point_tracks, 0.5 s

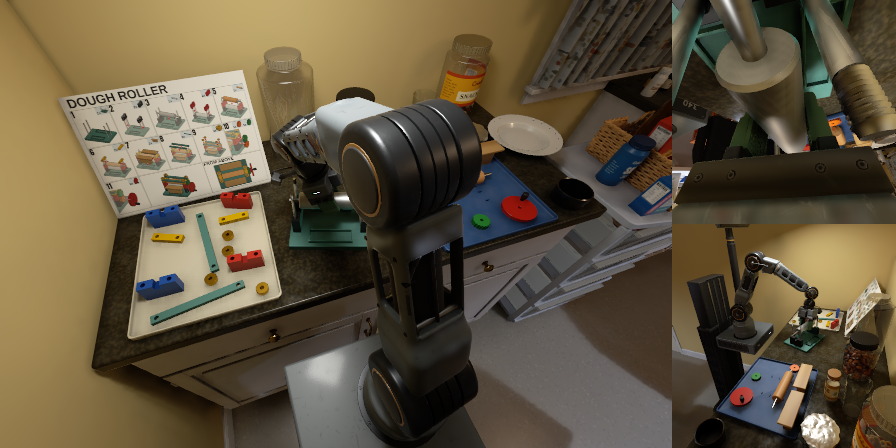R -12 -56 695, 34 55 77, 0 -81 58, 39. Base. Camera 602, 0 -63 -78
0: (309.7, 164.5, 0.604)
1: (329.8, 209.4, 0.678)
2: (330.0, 190.4, 0.713)
base: (0.000, 0.000, 0.000)

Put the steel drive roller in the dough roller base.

0: (310.5, 166.1, 0.606)
1: (330.4, 204.2, 0.692)
2: (330.5, 197.5, 0.704)
